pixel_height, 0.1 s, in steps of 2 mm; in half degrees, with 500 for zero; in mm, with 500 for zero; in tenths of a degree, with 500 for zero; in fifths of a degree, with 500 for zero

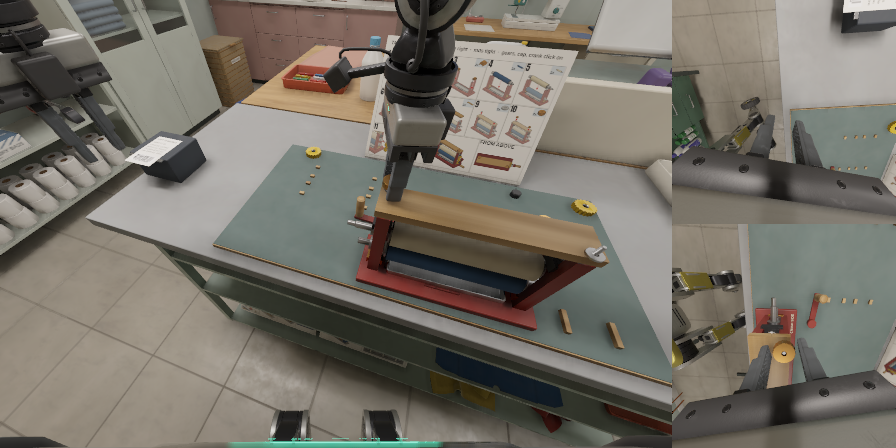R 83 232 274, -1 100 0, 4 0 100, 37. L -330 190 302, 0 100 0, 57 0 82, 26. Base. Head 0 50. Camera 1309, 0 77 64, 100 0 0

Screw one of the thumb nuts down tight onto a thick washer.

R392181539500496500500 L099145559 B500500500
